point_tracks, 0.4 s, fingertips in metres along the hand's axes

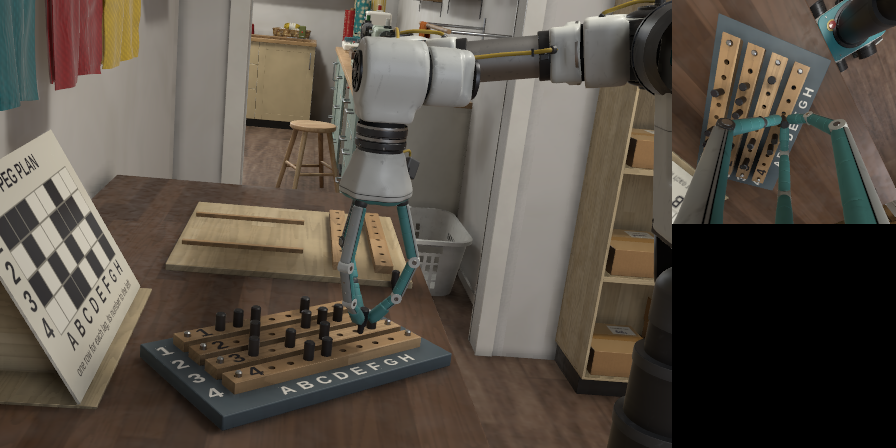R 33 108 1005, -9 96 27, 46 28 -84, 8, tips 0 -11 199, 10 6 200, -8 6 200. Base. Camera 453, 9 -96 -27
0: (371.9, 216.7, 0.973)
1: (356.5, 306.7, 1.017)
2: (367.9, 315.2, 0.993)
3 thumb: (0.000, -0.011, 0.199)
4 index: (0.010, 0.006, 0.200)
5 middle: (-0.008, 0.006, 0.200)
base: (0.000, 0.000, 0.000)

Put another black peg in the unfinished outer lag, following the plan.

0: (371.5, 219.5, 0.974)
1: (357.6, 310.5, 1.015)
2: (365.6, 316.6, 0.998)
3 thumb: (0.000, -0.004, 0.197)
4 index: (0.000, 0.000, 0.196)
5 middle: (0.001, 0.000, 0.196)
